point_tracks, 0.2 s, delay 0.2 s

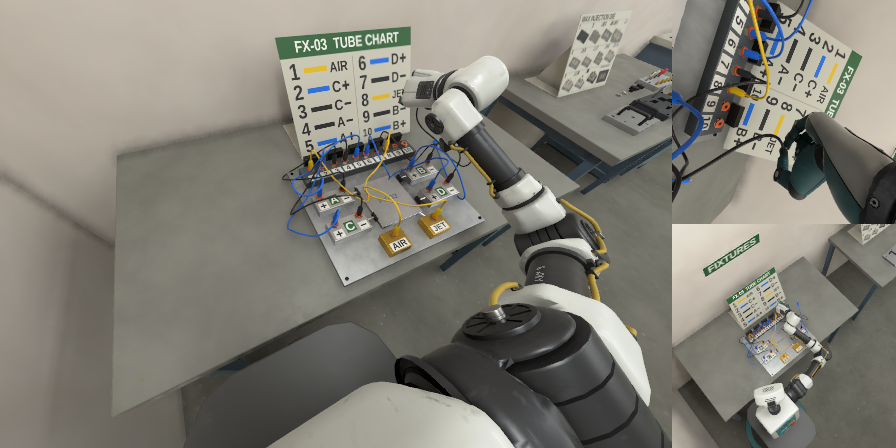R 225 -329 602, 37 -37 85, -92 -25 29, 2, tips 17 34 106, 19 58 108, 7 44 63, -10 42 56, -22 41 51. Base. Head -27 48. Camera 487, 8 -55 -83
0: (416.1, 95.5, 0.500)
1: (422.8, 101.1, 0.599)
2: (414.4, 100.3, 0.606)
3: (0.017, 0.034, 0.106)
4: (0.019, 0.058, 0.108)
5: (0.007, 0.044, 0.063)
6: (-0.010, 0.042, 0.056)
7: (-0.022, 0.041, 0.051)
base: (0.000, 0.000, 0.000)
head: (-0.468, 0.838)

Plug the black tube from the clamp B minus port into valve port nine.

0: (417.2, 95.9, 0.503)
1: (423.2, 101.7, 0.603)
2: (415.6, 100.9, 0.609)
3: (0.018, 0.041, 0.103)
4: (0.020, 0.051, 0.104)
7: (-0.021, 0.040, 0.052)
base: (-0.001, 0.017, 0.002)
